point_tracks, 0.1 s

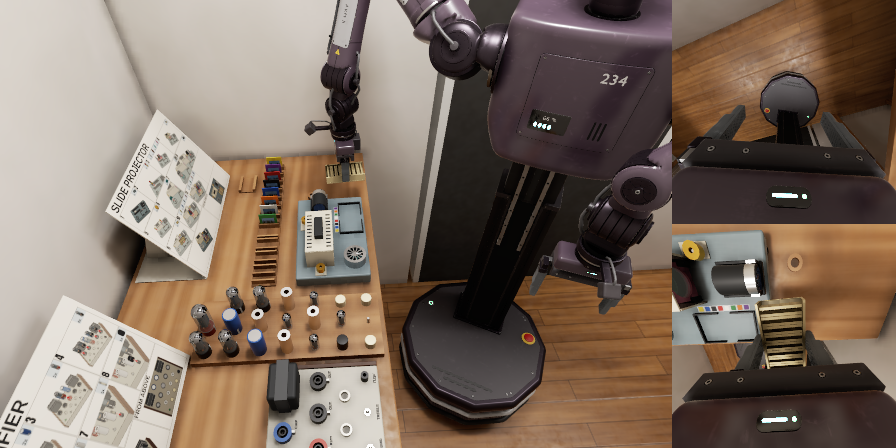R 25 -155 1165, 5 68 73, -9 -72 68, 57. L 438 138 762, 5 69 73, -93 -24 28, 110. Base. Camera 864, -4 -69 -73
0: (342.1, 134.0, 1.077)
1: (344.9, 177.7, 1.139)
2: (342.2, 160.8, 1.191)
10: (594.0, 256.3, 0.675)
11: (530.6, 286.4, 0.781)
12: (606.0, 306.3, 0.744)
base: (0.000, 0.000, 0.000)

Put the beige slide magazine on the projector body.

0: (343.3, 137.1, 1.058)
1: (349.2, 179.7, 1.124)
2: (339.9, 166.1, 1.167)
10: (594.2, 256.3, 0.675)
11: (530.8, 286.3, 0.781)
12: (606.1, 306.3, 0.744)
